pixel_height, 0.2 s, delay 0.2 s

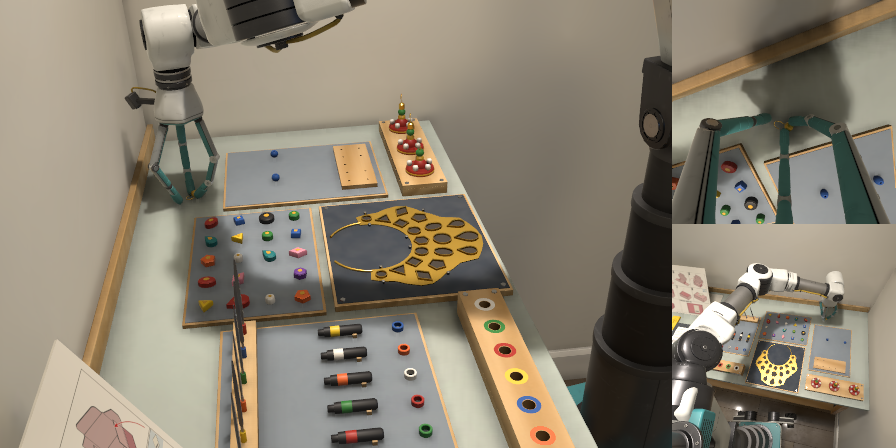R -283 644 1169, 0 100 0, 69 0 73, 22, tips 0 -29 199, 14 7 202, -7 5 200. Base. Camera 658, -2 53 85, 100 4 0

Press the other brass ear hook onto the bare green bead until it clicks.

R191181033506513500485i496499499m506500499 B500500500
